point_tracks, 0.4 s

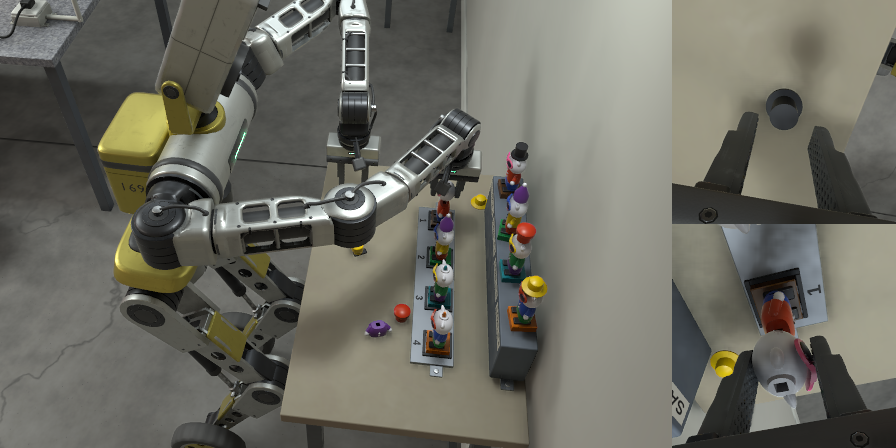R 231 -71 1382, 2 49 87, -99 -10 8, 39. L 38 -96 1470, 0 65 76, -99 -9 8, 38. Base. Camera 1110, 0 -65 -76
0: (452.3, 156.3, 1.278)
1: (458.8, 190.6, 1.380)
2: (430.6, 188.0, 1.384)
10: (352.8, 139.8, 1.379)
11: (338.9, 178.7, 1.472)
12: (364.9, 181.0, 1.468)
base: (0.000, 0.000, 0.000)

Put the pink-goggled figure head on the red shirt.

0: (451.0, 163.1, 1.292)
1: (456.4, 196.5, 1.394)
2: (430.9, 194.1, 1.398)
10: (352.7, 142.3, 1.384)
11: (338.9, 180.9, 1.478)
12: (364.8, 183.2, 1.473)
